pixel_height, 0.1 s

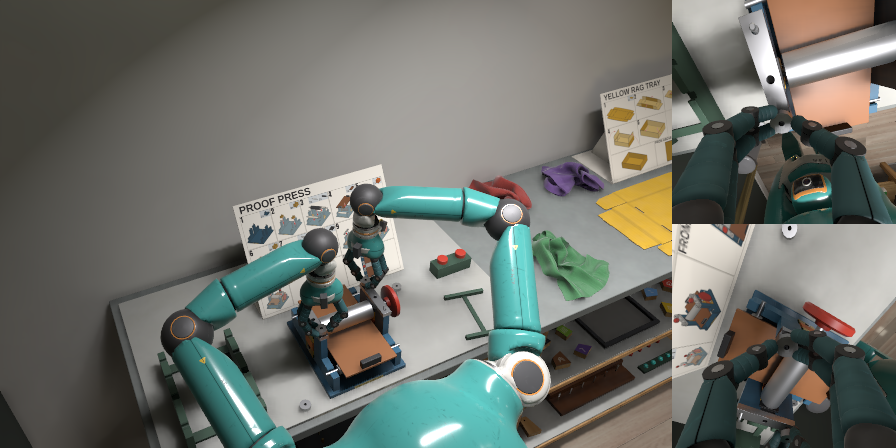R 66 1015 1054, 1 100 1, 85 0 -53, 13, tips 0 -15 144, 12 15 146, -12 16 146. L -33 1015 901, 0 100 0, 99 0 15, 14, tips 0 15 144, 12 -15 145, -12 -16 146. Base. Camera 1177, 0 63 78, 100 0 0

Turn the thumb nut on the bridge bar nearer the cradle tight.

R364277163501559501487t500525487i500480491m500478490 L322327163500557500486t500475488i500519492m500520491 B500500500
